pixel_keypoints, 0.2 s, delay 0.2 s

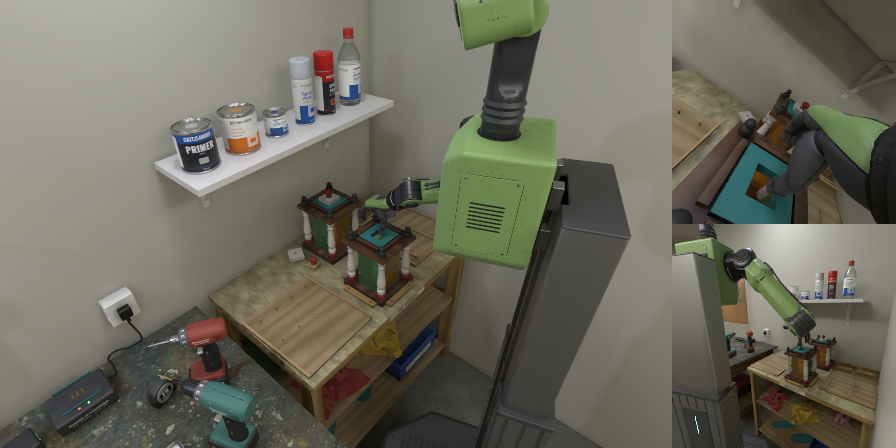R 122 -1 1389, -7 71 70, -71 -53 47, 63, tips 15 8 125, 24 86 125, 6 86 126, -10 40 66. Base. Camera 1067, -5 -81 -58

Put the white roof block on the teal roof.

R535436493538489490522465499t500495500i500504500m500504500r500500499 B500500500
